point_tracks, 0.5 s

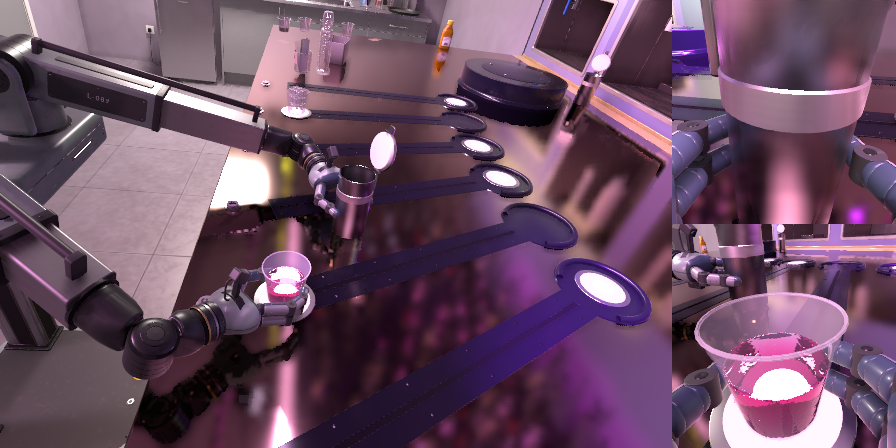R -89 110 710, 62 -21 75, 74 47 -48, 61, tips 0 -44 145, 12 36 146, -12 33 146. L 35 -37 911, 52 66 -55, -83 23 -50, 71, tips 0 47 145, 12 -41 147, -12 -41 147. Camera 555, 13 -80 -58
0: (228.4, 311.1, 0.619)
1: (269.2, 273.3, 0.729)
2: (300.6, 298.2, 0.690)
3: (0.000, -0.044, 0.145)
4: (0.012, 0.036, 0.146)
5: (-0.012, 0.033, 0.146)
10: (324.0, 175.1, 0.977)
11: (333.9, 210.9, 0.888)
12: (366.6, 202.3, 0.934)
13: (0.000, 0.047, 0.145)
14: (0.012, -0.041, 0.147)
15: (-0.012, -0.041, 0.147)

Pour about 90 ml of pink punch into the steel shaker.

0: (237.2, 271.3, 0.605)
1: (279.2, 245.0, 0.715)
2: (305.6, 264.3, 0.684)
3: (0.000, -0.032, 0.144)
4: (0.012, 0.025, 0.145)
5: (-0.012, 0.025, 0.144)
10: (323.9, 175.1, 0.977)
11: (336.6, 210.1, 0.892)
12: (363.9, 202.9, 0.930)
13: (0.000, 0.035, 0.145)
14: (0.012, -0.031, 0.146)
15: (-0.012, -0.032, 0.146)
